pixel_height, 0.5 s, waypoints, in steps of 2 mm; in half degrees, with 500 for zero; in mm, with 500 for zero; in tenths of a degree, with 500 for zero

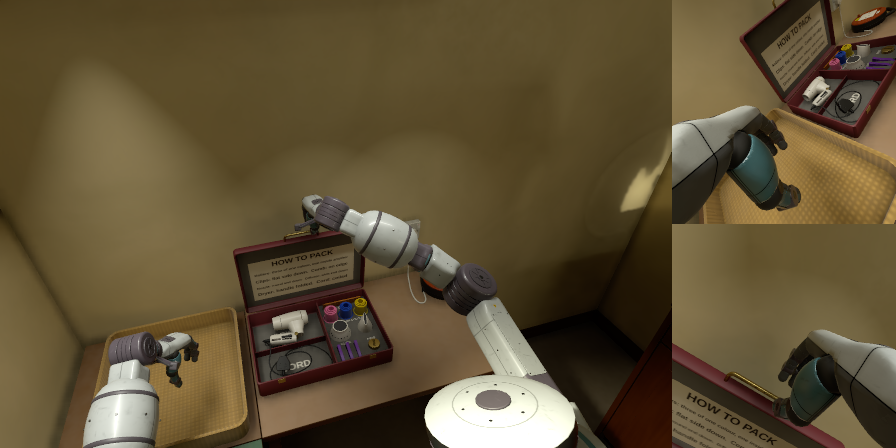R -108 790 1147, -12 92 38, -27 -40 88, 29, tips 21 33 153, 29 83 155, 5 83 154. L -477 1024 749, -1 100 0, -17 0 -99, 66, tips 22 -15 154, 30 -101 155, 5 -101 154. Base. Camera 1249, -2 57 82, 100 3 0

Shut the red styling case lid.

R300222236489500496501t500500500i500500500m500500500 L184368112500500500500t500500500i500499500m500500500 B500500500
